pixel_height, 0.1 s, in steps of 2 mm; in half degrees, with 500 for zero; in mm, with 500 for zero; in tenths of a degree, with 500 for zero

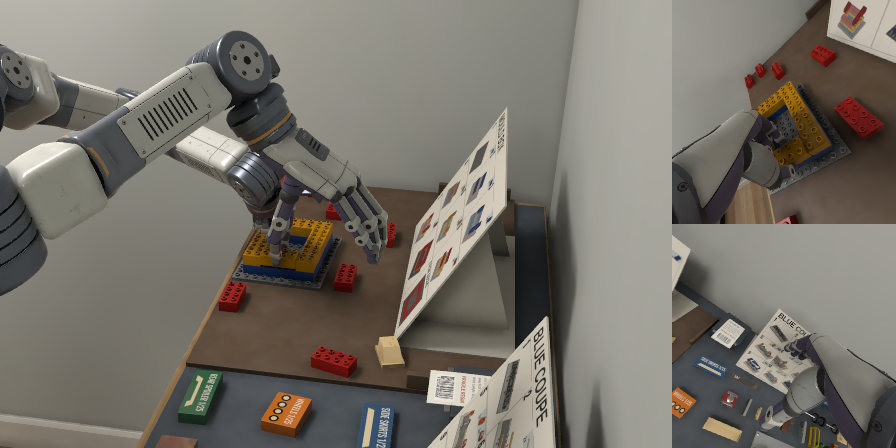R -1 519 978, 0 100 0, 99 0 -17, 96, tips 15 -12 123, 21 106 124, 4 106 125, -13 107 122, -28 104 102. L -79 824 1499, -1 100 0, -19 0 -98, 15, tips 15 -26 124, 15 -66 125, 7 -45 63, -10 -43 56, -22 -42 51. Base. Camera 1742, 1 45 89, 100 -2 0

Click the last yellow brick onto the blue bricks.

R323238612 L280252458500500500485t501482495i502517495m500500500r500500500l500500499 B500500500
